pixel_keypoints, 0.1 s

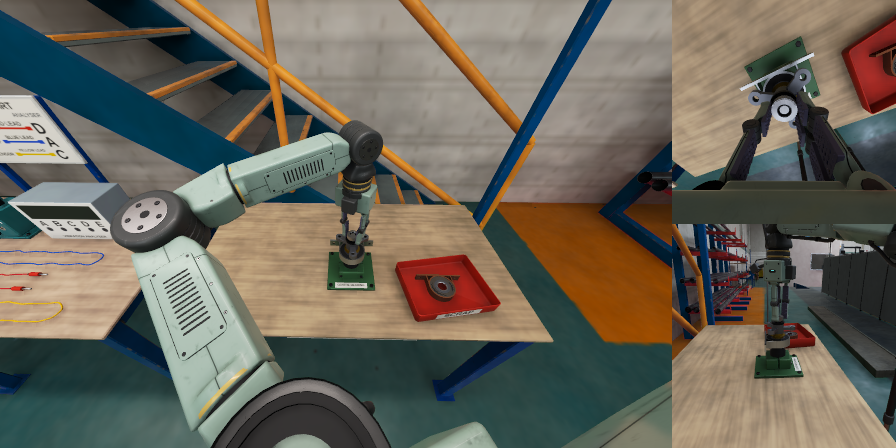R 46 22 605, 0 73 68, 90 30 -33, 30. Base. Camera 601, 0 -74 -68

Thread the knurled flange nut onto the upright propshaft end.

R519457503511505509521518495
